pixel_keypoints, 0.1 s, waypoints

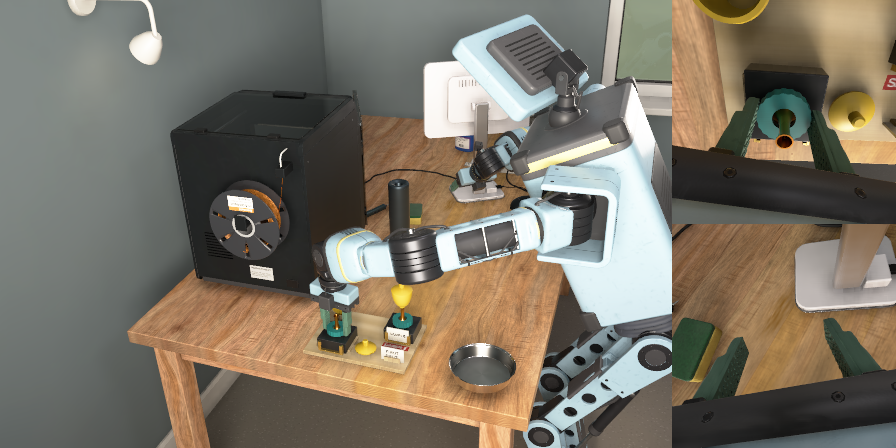R 418 -125 2281, -17 26 95, 96 -19 22, 76. L 2 251 1731, 6 88 47, 84 21 -51, 49. Base. Camera 1082, -7 -88 -46

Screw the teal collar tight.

R641423499614445500641437499 L497591501504663496496642505 B500500500
